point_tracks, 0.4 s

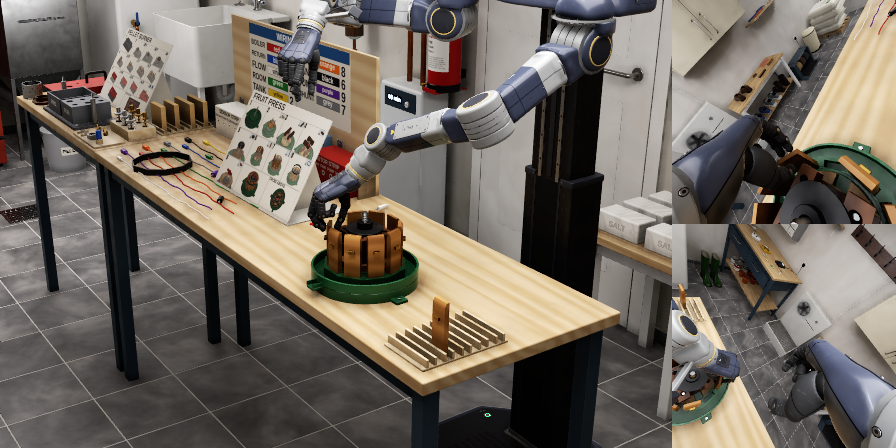R -70 -294 2216, 1 93 37, -45 34 -83, 28, tips 15 17 125, 15 77 125, 6 44 74, -10 40 66, -21 39 60. L -13 1 2259, -3 92 40, 100 4 -2, 16, tips 15 -31 125, 24 -63 126, 7 -63 125, -10 -40 64, -22 -39 59. Base. Camera 979, -1 -93 -37
0: (302.5, 37.9, 2.171)
1: (308.7, 89.0, 2.236)
2: (298.5, 93.9, 2.196)
3: (0.015, 0.017, 0.125)
4: (0.015, 0.077, 0.125)
5: (0.006, 0.044, 0.074)
6: (-0.010, 0.040, 0.066)
7: (-0.021, 0.039, 0.060)
10: (330.5, 174.0, 2.211)
11: (337.1, 223.6, 2.259)
12: (321.1, 223.0, 2.259)
13: (0.015, -0.031, 0.125)
14: (0.024, -0.063, 0.126)
15: (0.007, -0.063, 0.125)
16: (-0.010, -0.040, 0.064)
17: (-0.022, -0.039, 0.059)
base: (0.000, 0.000, 0.000)

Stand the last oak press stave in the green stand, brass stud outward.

4: (0.014, 0.076, 0.125)
5: (0.006, 0.043, 0.075)
10: (337.1, 159.1, 2.172)
11: (343.8, 209.9, 2.219)
12: (327.4, 209.3, 2.220)
16: (-0.010, -0.040, 0.066)
17: (-0.022, -0.039, 0.060)
